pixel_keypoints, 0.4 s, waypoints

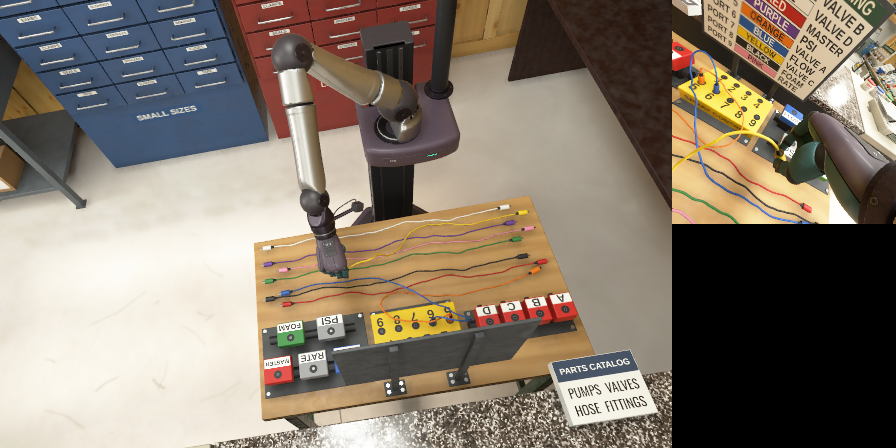R 25 130 1318, 23 48 85, 16 84 -52, 4, tips 15 33 124, 16 58 125, 7 45 63, -10 43 56, -22 42 51. Base. Camera 1408, -12 -50 -86

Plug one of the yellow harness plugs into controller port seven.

R524590471549603459551612462t502512496i502489496m500500500r500500500l500500499 B500500500
